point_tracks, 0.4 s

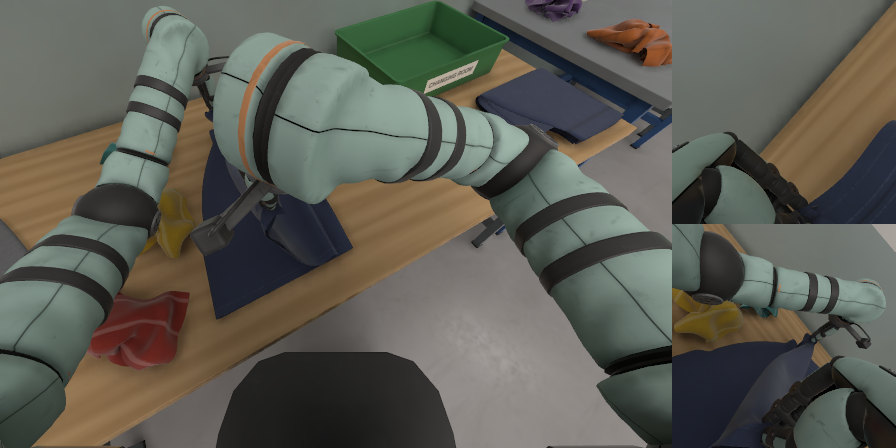R -88 -30 335, 0 50 87, -59 -70 40, 0, tips 14 35 103, 19 45 106, 5 42 106. L -288 -280 602, 0 50 86, 47 76 -44, 0, tips 12 -25 105, 18 -38 104, 3 -38 105. Base. Head 0 48. Camera 479, 0 -50 -87
0: (237.9, 123.8, 0.231)
1: (271.7, 205.3, 0.331)
2: (264.4, 195.2, 0.339)
3: (0.014, 0.035, 0.103)
4: (0.019, 0.045, 0.106)
5: (0.005, 0.042, 0.106)
10: (188.6, 49.9, 0.499)
11: (214.9, 107.5, 0.598)
12: (212.7, 102.8, 0.607)
13: (0.012, -0.025, 0.105)
14: (0.018, -0.038, 0.104)
15: (0.003, -0.038, 0.105)
base: (0.000, 0.000, 0.000)
head: (0.000, 0.839)

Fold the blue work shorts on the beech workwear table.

0: (236.1, 124.5, 0.230)
1: (270.7, 206.0, 0.329)
2: (263.3, 195.9, 0.337)
3: (0.016, 0.058, 0.092)
4: (0.016, 0.027, 0.097)
5: (0.004, 0.033, 0.100)
10: (187.6, 49.7, 0.497)
11: (214.2, 107.4, 0.596)
12: (212.0, 102.8, 0.605)
13: (0.016, -0.055, 0.092)
14: (0.014, -0.021, 0.095)
15: (0.005, -0.029, 0.100)
head: (-0.002, 0.839)
